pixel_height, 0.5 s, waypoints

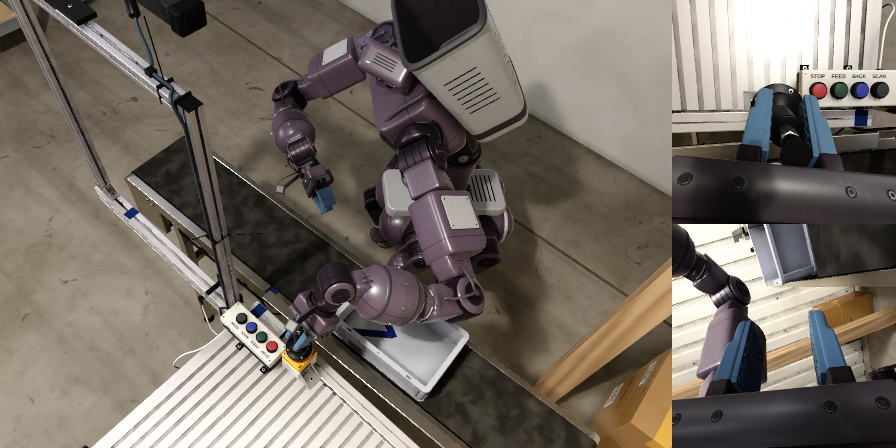R 47 1216 897, 44 31 -84, -14 95 28, 40. L -16 1134 472, -44 83 -35, -63 0 78, 21. Camera 1346, 5 82 57, 100 -6 0

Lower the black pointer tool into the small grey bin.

R326204130 L379314193500515499479
